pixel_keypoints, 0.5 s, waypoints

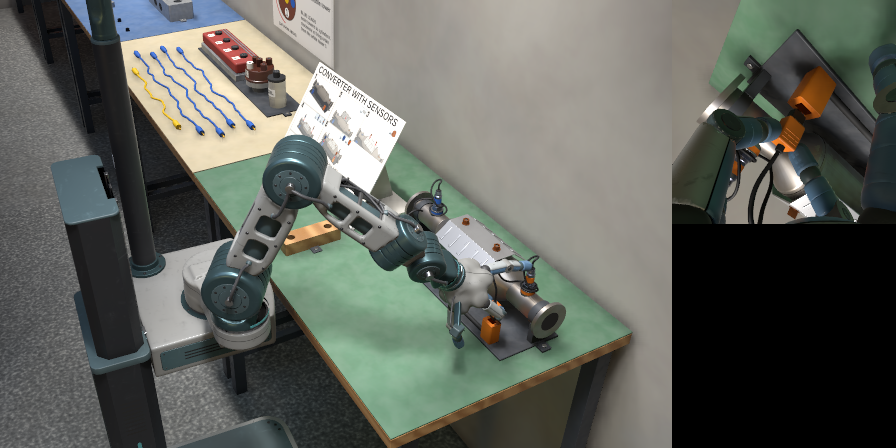R 313 162 1546, 61 40 69, -48 -51 71, 17, tips 0 -17 158, 102 0 153, 0 20 158, -102 0 154. Base. Camera 1118, 0 -82 -57

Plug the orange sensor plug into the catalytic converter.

R623594502656629506648619499t500506497i500500500m500490496r500500500 B500500500
